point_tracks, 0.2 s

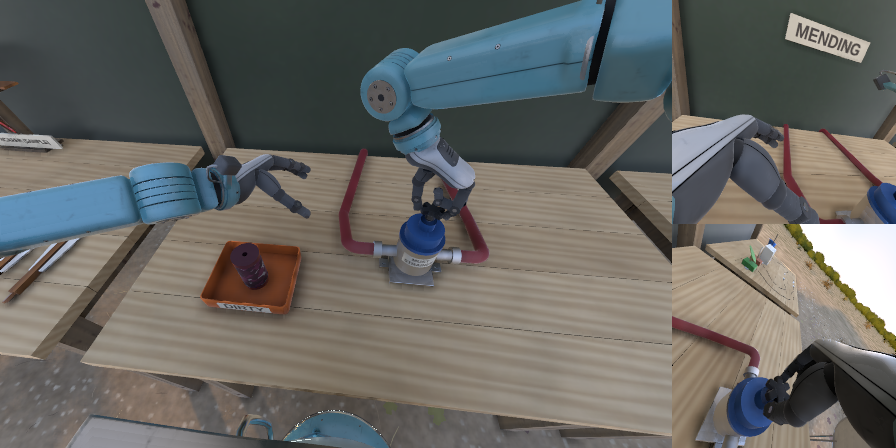R 176 -27 451, 0 66 75, 90 33 -29, 22, tips 15 21 125, 15 71 126, 7 44 72. L -61 -66 478, 82 31 49, 9 76 -65, 96, tips 15 12 123, 21 -106 124, 4 -106 126. Base. Camera 521, 0 -65 -76
0: (457.1, 149.2, 0.360)
1: (421.1, 204.3, 0.457)
2: (444.4, 211.6, 0.445)
3: (0.015, 0.021, 0.125)
4: (0.015, 0.071, 0.126)
5: (0.007, 0.044, 0.072)
10: (240.2, 161.5, 0.420)
11: (303.4, 210.8, 0.441)
12: (302.7, 169.8, 0.516)
13: (0.015, 0.012, 0.123)
14: (0.021, -0.106, 0.124)
15: (0.004, -0.106, 0.126)
base: (0.000, 0.000, 0.000)

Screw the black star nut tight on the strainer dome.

0: (457.6, 148.6, 0.360)
1: (418.5, 204.4, 0.456)
2: (448.0, 210.5, 0.445)
3: (0.014, 0.014, 0.125)
4: (0.015, 0.080, 0.126)
10: (240.3, 161.5, 0.420)
11: (303.4, 210.8, 0.441)
12: (302.7, 169.8, 0.516)
13: (0.015, 0.013, 0.124)
14: (0.021, -0.106, 0.125)
15: (0.004, -0.105, 0.126)
